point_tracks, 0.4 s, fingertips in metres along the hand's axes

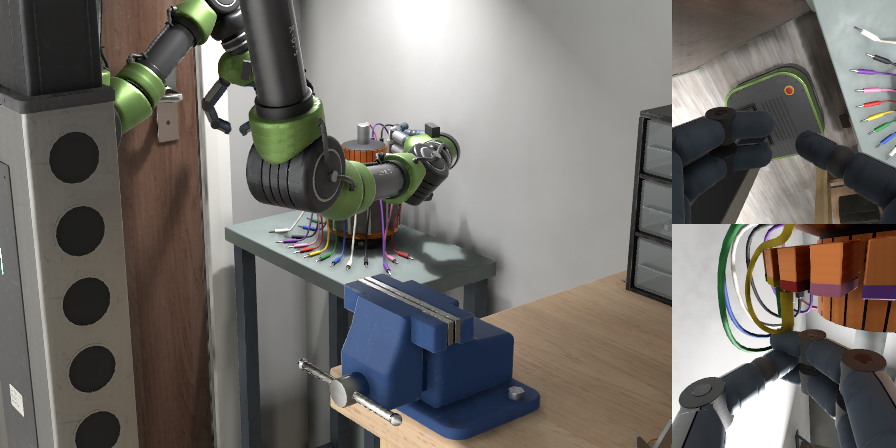R 121 -158 1961, -33 -33 89, -95 11 -31, 0, tips 0 2 141, 12 0 143, -12 -1 145. L -175 -156 1926, -18 94 28, 97 13 18, 13, tips 0 16 130, 12 -14 131, -12 -14 131. Base. Camera 672, -1 -95 -32
0: (431.4, 151.2, 1.854)
1: (409.1, 132.2, 1.964)
2: (398.5, 133.2, 1.958)
3 thumb: (0.000, 0.002, 0.141)
4 index: (0.012, 0.000, 0.143)
5 middle: (-0.012, -0.001, 0.145)
10: (244.3, 63.7, 1.893)
11: (242.9, 133.8, 1.929)
12: (223.7, 130.9, 1.923)
13 thumb: (0.000, 0.016, 0.130)
14 index: (0.012, -0.014, 0.131)
15 middle: (-0.012, -0.014, 0.131)
base: (0.000, 0.000, 0.000)

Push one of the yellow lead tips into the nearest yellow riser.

0: (431.2, 156.3, 1.855)
1: (409.1, 137.7, 1.965)
2: (398.5, 138.7, 1.959)
3 thumb: (0.000, 0.023, 0.127)
4 index: (0.012, -0.016, 0.134)
5 middle: (-0.012, -0.020, 0.133)
10: (244.5, 63.9, 1.893)
11: (243.1, 133.9, 1.929)
12: (223.8, 131.0, 1.923)
14 index: (0.012, -0.015, 0.131)
15 middle: (-0.012, -0.015, 0.131)
